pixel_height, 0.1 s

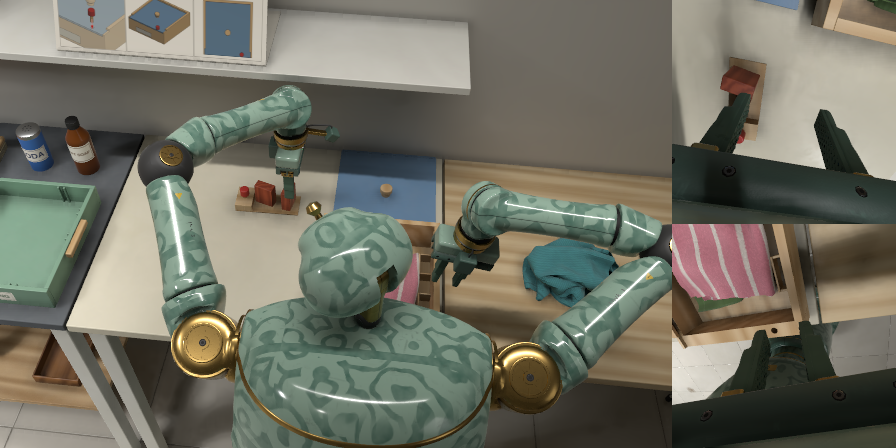R 224 1030 738, -20 98 3, 97 21 -11, 30. L -79 1063 1014, -1 100 0, -13 0 -99, 64. Base. Camera 1213, 1 77 64, 100 -2 0

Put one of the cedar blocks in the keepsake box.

R445276183500500500500 L290189125501504500500 B500500500
